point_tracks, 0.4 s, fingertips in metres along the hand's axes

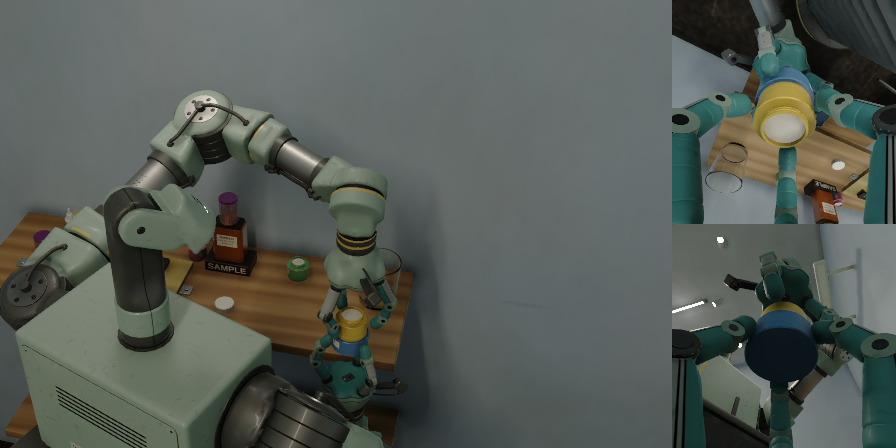R 25 188 1431, 3 -80 -60, -57 -51 64, 52, tips 0 -34 146, 25 19 146, -34 14 147. L 25 151 1404, -3 80 60, -69 41 -59, 61, tips 0 39 147, 30 -22 146, -35 -16 147. Base. Camera 1165, 3 -80 -60
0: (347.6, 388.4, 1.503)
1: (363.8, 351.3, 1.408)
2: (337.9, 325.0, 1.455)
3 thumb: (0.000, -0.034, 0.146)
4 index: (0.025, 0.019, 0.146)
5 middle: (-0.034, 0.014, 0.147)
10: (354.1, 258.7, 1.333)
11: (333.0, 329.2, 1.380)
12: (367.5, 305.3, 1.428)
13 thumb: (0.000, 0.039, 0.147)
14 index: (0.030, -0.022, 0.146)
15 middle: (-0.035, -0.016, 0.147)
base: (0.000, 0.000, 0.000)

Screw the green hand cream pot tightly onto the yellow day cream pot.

0: (347.1, 388.7, 1.503)
1: (348.4, 350.5, 1.408)
2: (351.8, 326.1, 1.454)
3 thumb: (0.000, -0.013, 0.138)
4 index: (0.009, 0.003, 0.137)
5 middle: (-0.007, -0.001, 0.135)
10: (354.8, 247.0, 1.319)
11: (337.8, 322.6, 1.360)
12: (364.3, 290.9, 1.422)
13 thumb: (0.000, 0.041, 0.147)
14 index: (0.036, -0.022, 0.146)
15 middle: (-0.036, -0.021, 0.147)
